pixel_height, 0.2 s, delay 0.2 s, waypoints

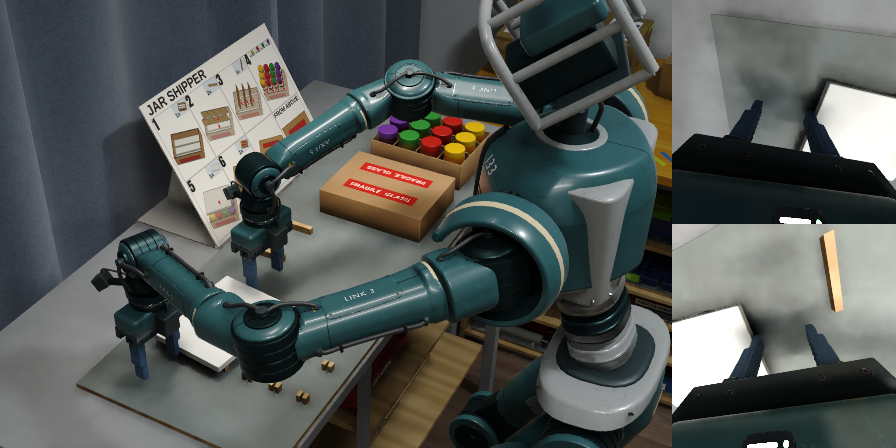R -128 1083 1386, 1 100 2, 59 -2 80, 59. L -286 1085 1168, -1 100 0, 59 1 81, 58. Base. Camera 1120, 0 58 82, 100 0 0

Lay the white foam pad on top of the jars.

R268251066499487501502 L179337063501487499502 B500501500
